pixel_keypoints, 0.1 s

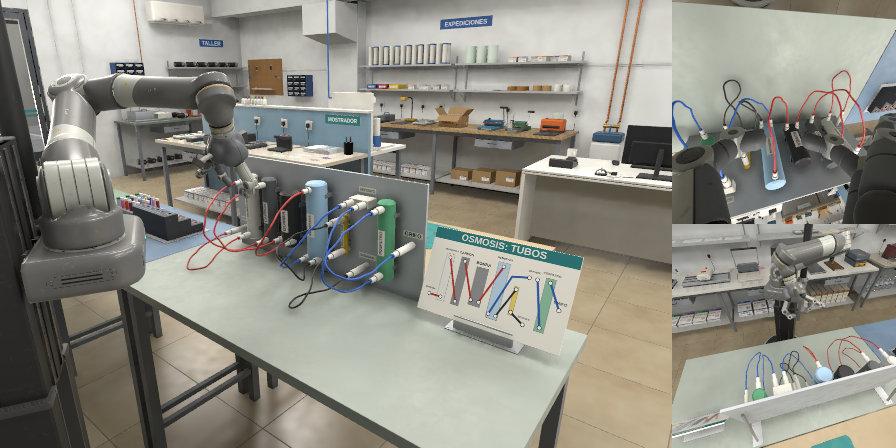R -273 -95 1249, 3 74 67, -75 -43 51, 42, tips 0 -34 158, 30 122 160, 0 32 160, -30 125 157. Base. Camera 670, -1 -95 -31

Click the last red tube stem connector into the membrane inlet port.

done
